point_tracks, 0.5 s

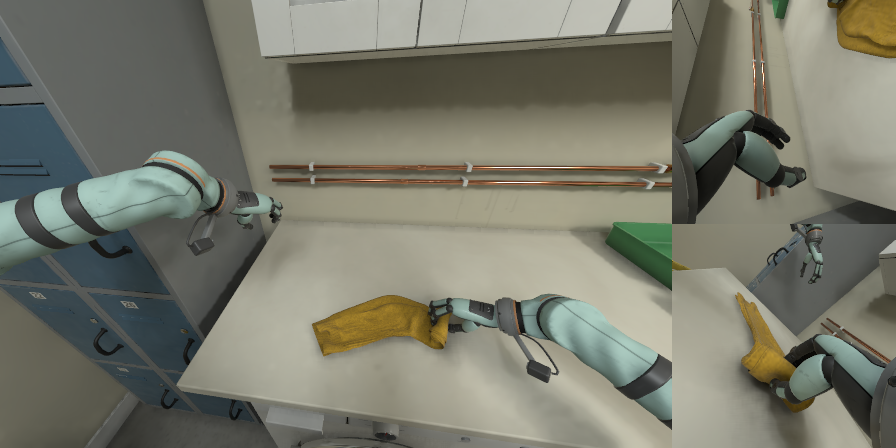R 228 220 491, -33 65 68, -79 -59 18, 9, tips 13 31 102, 17 50 104, 3 55 104. L -162 -5 491, -18 39 90, -88 34 -33, 39, tips 12 -13 105, 18 -65 105, 3 -65 106. Base. Head 15 24. Camera 481, -4 -84 -54
0: (481.9, 300.8, 0.409)
1: (445.0, 328.0, 0.488)
2: (433.4, 319.0, 0.493)
3: (0.013, 0.031, 0.102)
4: (0.017, 0.050, 0.104)
5: (0.003, 0.055, 0.104)
10: (252.5, 192.6, 0.382)
11: (247.3, 225.6, 0.481)
12: (273.9, 216.4, 0.500)
13: (0.012, -0.013, 0.105)
14: (0.018, -0.065, 0.105)
15: (0.003, -0.065, 0.106)
base: (0.000, 0.000, 0.000)
head: (0.260, 0.419)

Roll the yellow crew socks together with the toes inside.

0: (480.6, 300.4, 0.409)
1: (441.0, 325.3, 0.490)
2: (433.2, 319.1, 0.493)
3: (0.017, 0.059, 0.087)
4: (0.016, 0.030, 0.095)
5: (0.004, 0.043, 0.100)
10: (252.4, 192.6, 0.382)
11: (247.2, 225.6, 0.481)
12: (273.9, 216.4, 0.500)
13: (0.013, -0.013, 0.105)
14: (0.018, -0.064, 0.105)
15: (0.003, -0.065, 0.105)
head: (0.260, 0.421)
